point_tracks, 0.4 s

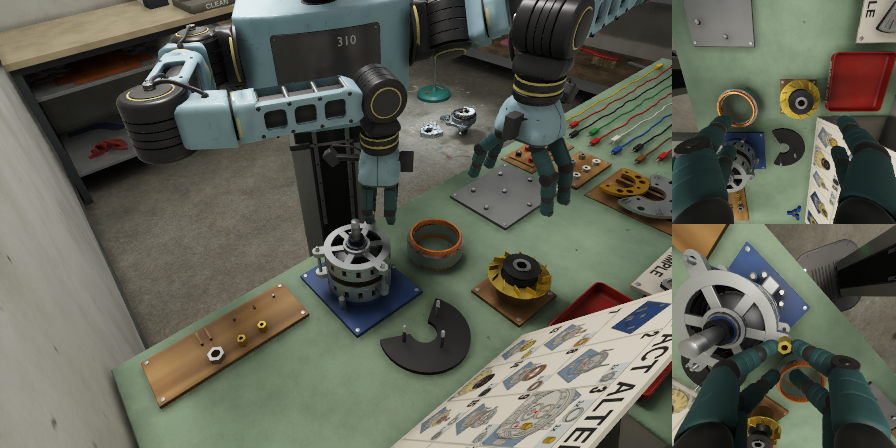R 79 -20 763, 8 75 65, 17 -65 74, 11, tips 19 -13 132, 19 14 132, -19 13 131, -19 -12 131. L 266 -62 638, 9 76 65, 59 49 -65, 110, tips 19 63 131, 19 -63 131, -19 -63 131, -19 63 132. Base. Camera 611, -9 -76 -65
0: (378.6, 153.0, 0.685)
1: (379.1, 217.3, 0.751)
2: (380.7, 206.2, 0.774)
3: (0.019, -0.013, 0.132)
4: (0.019, 0.014, 0.132)
5: (-0.019, 0.013, 0.131)
6: (-0.019, -0.012, 0.131)
10: (532.7, 105.1, 0.561)
11: (556.2, 201.1, 0.596)
12: (480.3, 163.6, 0.680)
13: (0.019, 0.063, 0.131)
14: (0.019, -0.063, 0.131)
15: (-0.019, -0.063, 0.131)
16: (-0.019, 0.063, 0.132)
base: (0.000, 0.000, 0.000)

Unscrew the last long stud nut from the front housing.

0: (377.2, 149.5, 0.693)
1: (381.5, 211.0, 0.763)
2: (376.4, 204.8, 0.778)
3: (0.019, 0.017, 0.113)
4: (0.019, -0.028, 0.100)
5: (-0.019, -0.026, 0.102)
6: (-0.019, 0.028, 0.101)
10: (532.7, 105.1, 0.561)
11: (556.1, 201.0, 0.597)
12: (480.3, 163.5, 0.680)
13: (0.019, 0.064, 0.131)
14: (0.019, -0.064, 0.131)
15: (-0.019, -0.064, 0.131)
